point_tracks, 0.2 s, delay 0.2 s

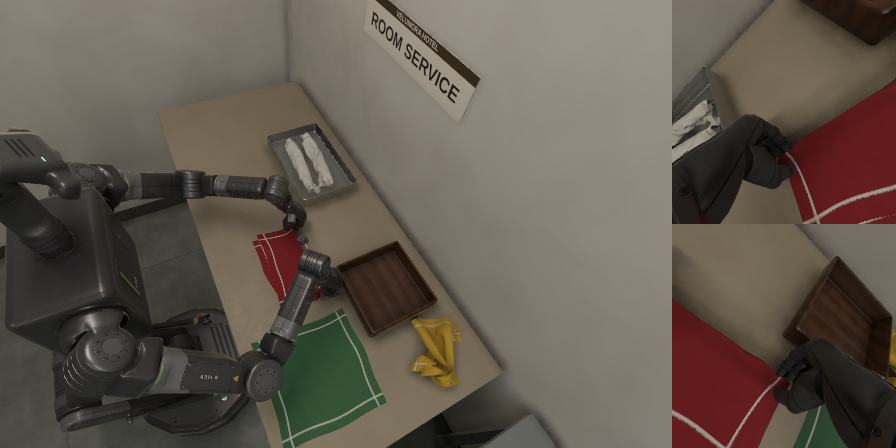R -55 210 1122, -38 64 67, 81 -12 58, 14, tips 15 32 124, 21 61 125, 4 61 125, -13 62 122, -28 63 109. L -167 18 1242, -38 64 67, -81 12 -57, 12, tips 15 -33 124, 21 -60 125, 4 -60 125, -12 -61 122, -27 -63 110. Base. Camera 1875, 8 -56 -82
0: (332.0, 266.6, 1.042)
1: (314.0, 288.1, 1.112)
2: (322.6, 285.7, 1.132)
3: (0.015, 0.032, 0.124)
4: (0.021, 0.061, 0.125)
5: (0.004, 0.061, 0.125)
6: (-0.013, 0.062, 0.122)
7: (-0.028, 0.063, 0.109)
10: (299.3, 205.5, 1.162)
11: (285.2, 228.4, 1.233)
12: (293.0, 227.2, 1.251)
13: (0.015, -0.033, 0.124)
14: (0.021, -0.060, 0.125)
15: (0.004, -0.060, 0.125)
16: (-0.012, -0.061, 0.122)
17: (-0.027, -0.063, 0.110)
base: (0.000, 0.000, 0.000)

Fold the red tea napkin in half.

0: (331.7, 264.5, 1.030)
1: (311.7, 287.1, 1.096)
2: (324.7, 283.4, 1.125)
3: (0.015, 0.024, 0.124)
4: (0.021, 0.069, 0.125)
5: (0.004, 0.069, 0.125)
6: (-0.013, 0.070, 0.122)
7: (-0.028, 0.072, 0.109)
10: (298.1, 202.8, 1.147)
11: (282.3, 226.4, 1.215)
12: (294.7, 224.5, 1.243)
13: (0.015, -0.025, 0.124)
14: (0.021, -0.069, 0.126)
15: (0.004, -0.070, 0.125)
16: (-0.012, -0.070, 0.122)
17: (-0.027, -0.072, 0.110)
